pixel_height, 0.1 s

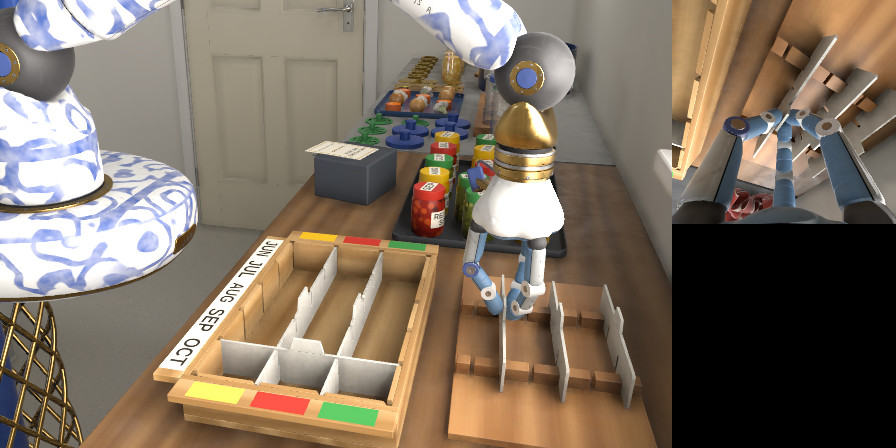R 189 366 642, 0 100 -1, 98 0 -21, 4, tips 0 -11 148, 8 5 148, -8 5 147. Base. Camera 427, 0 39 92, 100 0 0

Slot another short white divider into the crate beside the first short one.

R507302061500500500496t500514492i487491490m513492490 B500500500
